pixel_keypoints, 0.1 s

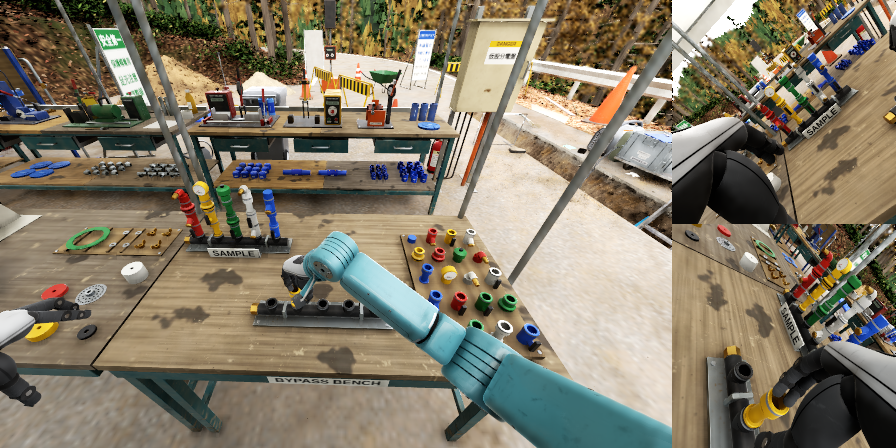R -89 167 610, -2 78 63, -69 -47 56, 38, tips 16 21 124, 24 74 125, 6 74 125. L -431 198 382, -1 60 80, 3 80 -60, 96, tips 15 12 123, 21 -106 124, 4 -106 125. Base. Head -8 38. Camera 619, 0 -79 -61

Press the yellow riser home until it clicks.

R469539490481604484465581493t500500500i500501500m500501501 L137658502 B500500500 E500500
